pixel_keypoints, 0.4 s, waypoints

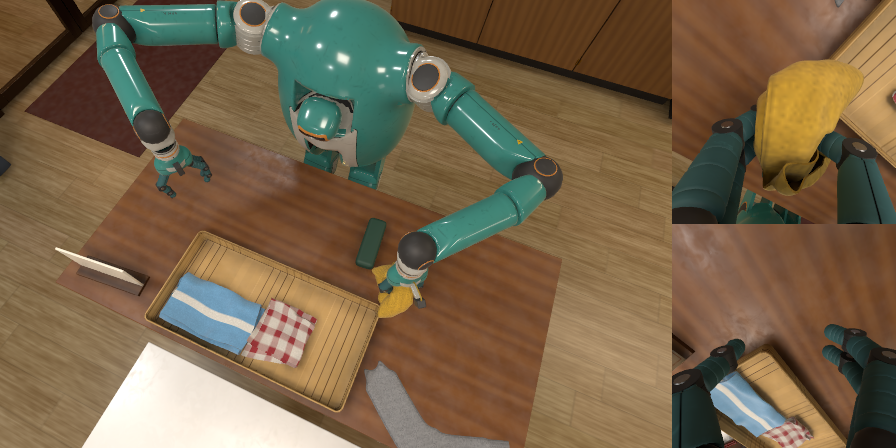R -398 -108 1071, 0 44 90, 81 -53 25, 79, tips 0 -49 146, 12 48 147, -12 48 146. L 156 155 959, 1 45 89, -97 22 -9, 5, tips 0 17 144, 12 -4 147, -12 -5 147. Base. Camera 1878, 0 -44 -90

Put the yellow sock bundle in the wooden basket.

R336400500335454499370424501t500500500i500500500m500500500 L510617480512645477519647470t500472486i500522487m500523487
